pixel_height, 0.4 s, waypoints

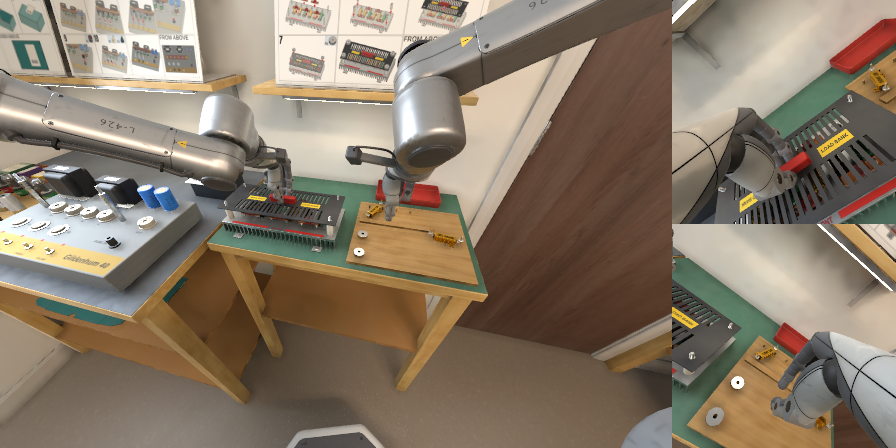R 115 293 384, 0 100 0, 23 0 97, 4, tips 16 35 133, 17 65 134, 7 47 79, -11 43 70. L -138 324 486, 0 100 0, -23 0 -97, 9, tips 16 -38 134, 25 -63 135, 6 -63 135, -11 -44 63. Base. Head -5 41. Camera 421, 0 65 76, 100 0 0

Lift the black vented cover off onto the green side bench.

R388209128500500500504t499497501i499504501m499500501r500500500 L281194099500500500491t501483495i498508497m500507497r500498497 B500500500
